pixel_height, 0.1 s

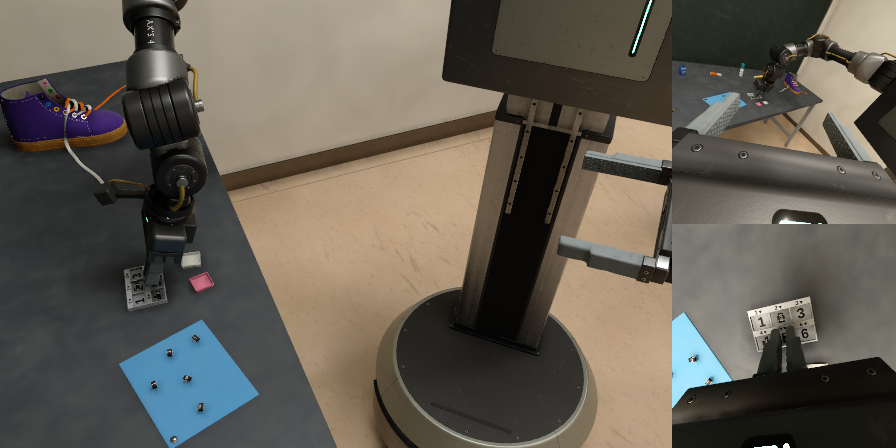R -285 703 657, -34 93 -11, -31 0 95, 7. L 250 409 479, -90 7 43, 42 -18 89, 110. Camera 729, 0 67 74, 100 0 0

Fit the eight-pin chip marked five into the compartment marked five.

R151274022500500500499 L583202320
